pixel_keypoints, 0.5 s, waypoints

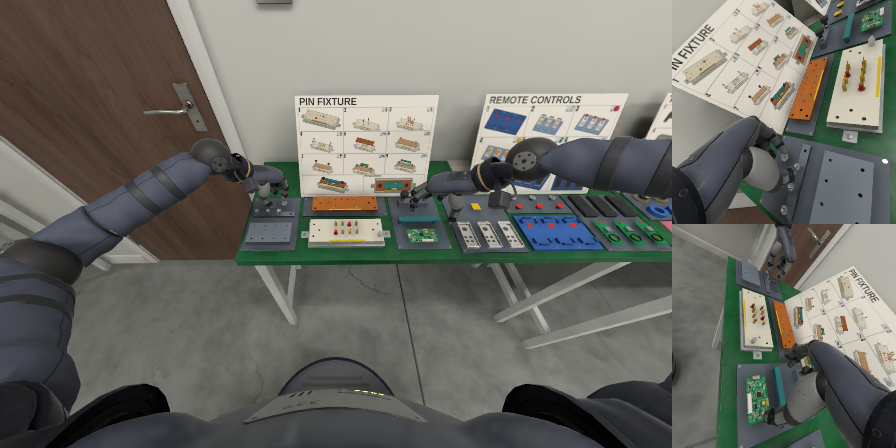R 243 -28 569, 0 61 79, -83 -45 35, 74, tips 15 2 125, 23 91 125, 7 91 125, -10 40 66, -22 39 59. L -170 -67 652, 0 62 79, -70 57 -44, 11, tips 15 -29 124, 15 -65 125, 7 -44 74, -10 -40 66, -22 -39 60. Base. Head 0 52. Camera 1348, 0 -62 -79

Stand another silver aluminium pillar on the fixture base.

R613427501611493503578472498t500500499i499500500m499500500r500500500l500500500 L430418513435472510445462515t501501500i500500500m500500500r500499500l500500500 B500500500 E499500
